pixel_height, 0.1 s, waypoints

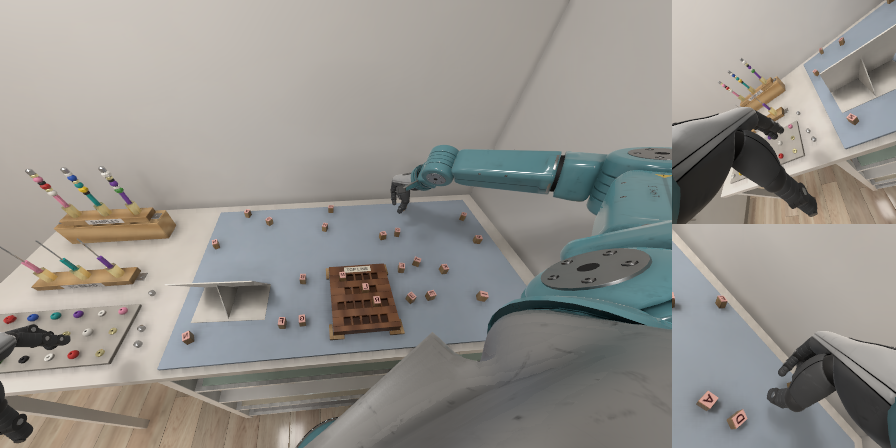R 189 462 543, -1 100 -1, -23 1 97, 12, tips 15 28 124, 15 66 125, 6 43 74. L -421 390 73, 0 100 0, 40 0 -92, 96, tips 15 12 123, 21 -106 124, 4 -106 125. Base. Head -35 45. Camera 550, 0 71 71, 100 0 0

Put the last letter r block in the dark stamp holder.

R399201089500526499499t500500500i500499500m500500500 L039380161 B500500500 E501500
